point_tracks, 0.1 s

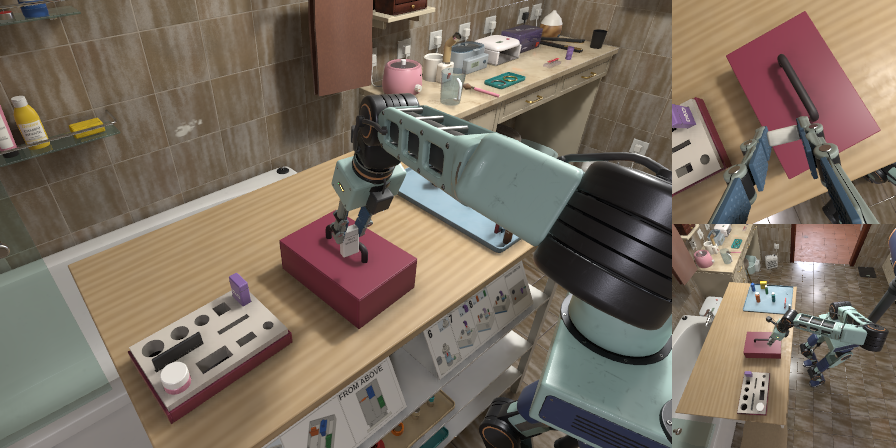R 26 9 839, -16 53 83, 88 -31 36, 33. Base. Camera 706, -3 -80 -60
0: (362.8, 189.6, 0.739)
1: (336.5, 232.5, 0.830)
2: (361.5, 223.6, 0.849)
base: (0.000, 0.000, 0.000)

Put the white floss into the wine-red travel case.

0: (336.7, 201.5, 0.721)
1: (313.1, 244.6, 0.811)
2: (334.4, 235.8, 0.829)
